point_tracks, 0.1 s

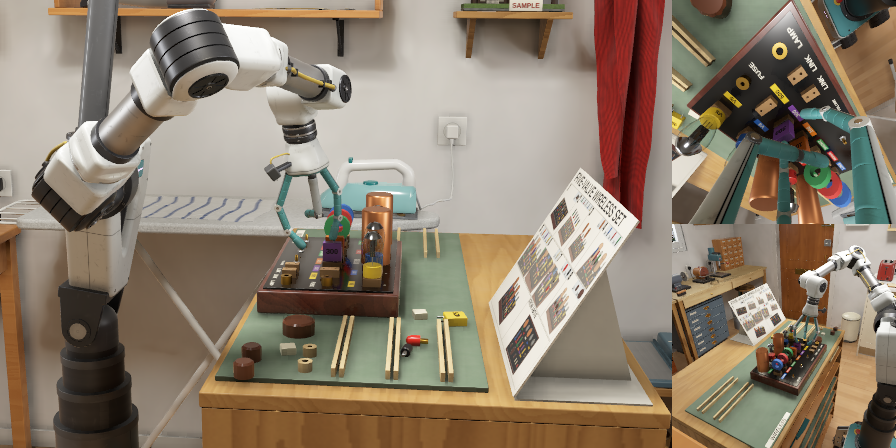R -30 34 1638, 15 91 39, -31 -33 89, 67, tips 0 54 154, 29 17 200, -29 17 200. Base. Camera 527, 1 -97 -23
0: (308.0, 181.3, 1.591)
1: (325.8, 249.6, 1.599)
2: (312.1, 233.1, 1.677)
3: (0.000, 0.054, 0.154)
4: (0.029, 0.017, 0.200)
5: (-0.029, 0.017, 0.200)
base: (0.000, 0.000, 0.000)

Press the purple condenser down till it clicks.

0: (307.6, 186.2, 1.593)
1: (325.4, 254.5, 1.601)
2: (311.7, 237.8, 1.679)
3: (0.000, 0.053, 0.154)
5: (-0.029, 0.017, 0.199)
